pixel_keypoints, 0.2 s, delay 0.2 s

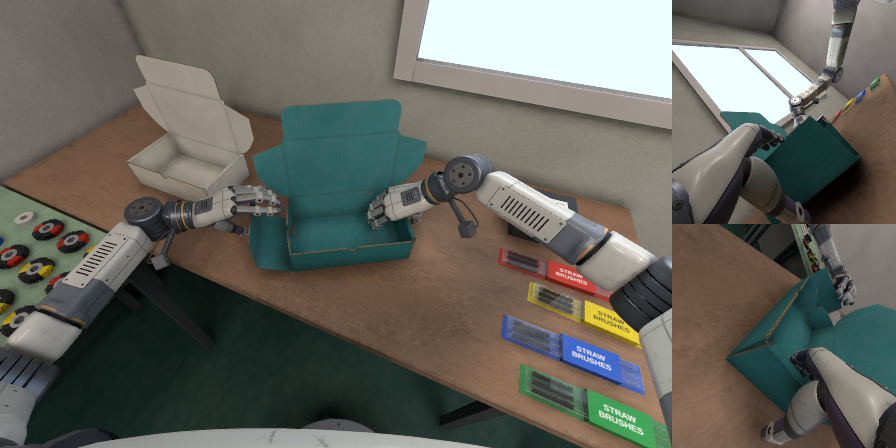R 144 -4 709, -1 33 94, -99 12 -5, 84, tips 15 -3 125, 21 96 125, 4 96 125, -12 97 122, -28 97 106. L -164 -6 637, 76 22 62, -63 49 60, 96, tips 15 12 123, 21 -103 125, 4 -106 126, -12 -106 122, -28 -104 102. Base. Head 3 50. Camera 564, 0 -64 -77

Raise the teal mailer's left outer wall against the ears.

R566473514578496510534505513t500500500i504503500m500500500r500500500l500500501 L381462481423504484450463483t500501501i500497499m500500500r500499500l500500500 B500500500 E501500
